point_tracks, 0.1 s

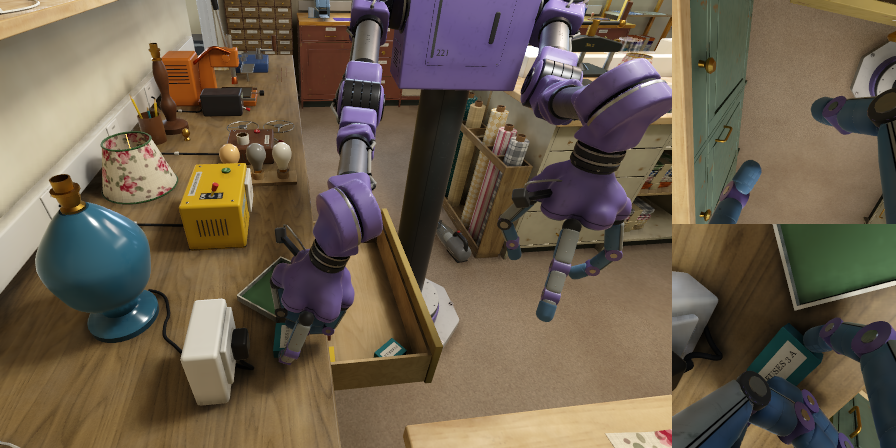R -82 196 659, -37 78 50, 93 34 15, 0, tips 0 34 115, 38 0 180, 0 -7 139, -38 0 180. L 356 61 629, -3 80 60, -89 -29 35, 73, tips 0 46 179, 146 0 158, 0 -46 179, -146 0 158. Camera 736, 3 -80 -60
0: (312.0, 286.7, 0.598)
1: (283.6, 331.8, 0.657)
2: (294.3, 335.1, 0.660)
3: (0.000, 0.034, 0.115)
4: (0.038, 0.000, 0.180)
5: (0.000, -0.007, 0.139)
6: (-0.038, 0.000, 0.180)
10: (573.7, 199.7, 0.558)
11: (515.6, 250.4, 0.645)
12: (575.3, 268.1, 0.613)
13: (0.000, 0.046, 0.179)
14: (0.146, 0.000, 0.158)
15: (0.000, -0.046, 0.179)
16: (-0.146, 0.000, 0.158)

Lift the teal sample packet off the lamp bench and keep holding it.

0: (312.8, 284.1, 0.594)
1: (284.2, 329.7, 0.653)
2: (294.9, 333.1, 0.656)
3: (0.000, 0.033, 0.119)
4: (0.026, 0.000, 0.176)
5: (0.000, -0.012, 0.132)
6: (-0.026, 0.000, 0.176)
10: (575.6, 199.5, 0.558)
11: (515.2, 249.1, 0.646)
12: (574.3, 268.2, 0.615)
13: (0.000, 0.047, 0.179)
14: (0.146, 0.000, 0.157)
15: (0.000, -0.047, 0.179)
16: (-0.146, 0.000, 0.157)
